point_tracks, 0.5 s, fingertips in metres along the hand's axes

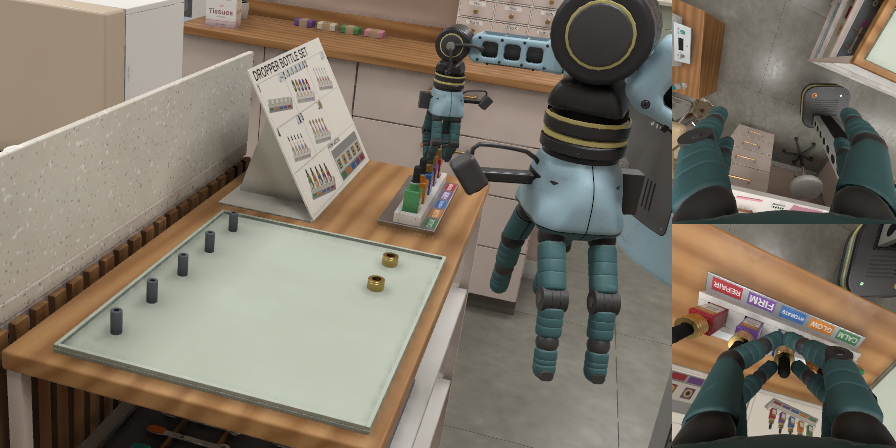R 202 -139 1696, -11 92 38, 11 39 -92, 0, tips 19 -7 130, 19 6 129, -19 15 131, -19 -15 131. L 161 72 658, -10 92 37, -6 -38 92, 112, tips 19 66 131, 19 -66 131, -19 -66 131, -19 66 131. Base. Camera 1459, 10 -92 -38
0: (446.0, 94.1, 1.651)
1: (435.5, 151.5, 1.705)
2: (437.7, 154.7, 1.686)
3 thumb: (0.019, -0.007, 0.130)
4 index: (0.019, 0.006, 0.129)
5 middle: (-0.019, 0.015, 0.131)
6 ring: (-0.019, -0.015, 0.131)
10: (575.5, 169.5, 0.613)
11: (520.7, 278.7, 0.719)
12: (570.0, 361.8, 0.598)
13 thumb: (0.019, 0.066, 0.131)
14 index: (0.019, -0.066, 0.131)
15 middle: (-0.019, -0.066, 0.131)
16 ring: (-0.019, 0.066, 0.131)
base: (0.000, 0.000, 0.000)

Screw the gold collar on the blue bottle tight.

0: (439.8, 91.8, 1.664)
1: (425.8, 149.3, 1.713)
2: (435.2, 151.5, 1.706)
3 thumb: (0.019, -0.004, 0.129)
4 index: (0.019, 0.003, 0.128)
5 middle: (-0.019, 0.016, 0.132)
10: (575.0, 169.8, 0.613)
11: (520.3, 278.8, 0.719)
12: (569.5, 362.1, 0.598)
